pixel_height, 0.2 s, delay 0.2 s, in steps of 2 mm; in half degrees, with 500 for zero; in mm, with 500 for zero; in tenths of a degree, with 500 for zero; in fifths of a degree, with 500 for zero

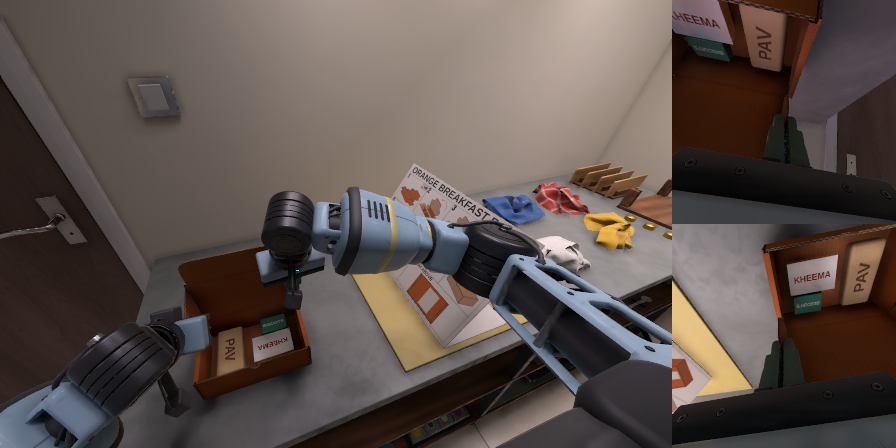R -90 410 361, -11 95 28, -92 1 -39, 2. L -276 439 287, -20 69 70, -96 0 -27, 3. Base. Head -19 35. Camera 1400, 0 58 82, 100 0 0

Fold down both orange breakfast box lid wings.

R290300485527525516501 L200336470531474504501 B500500500
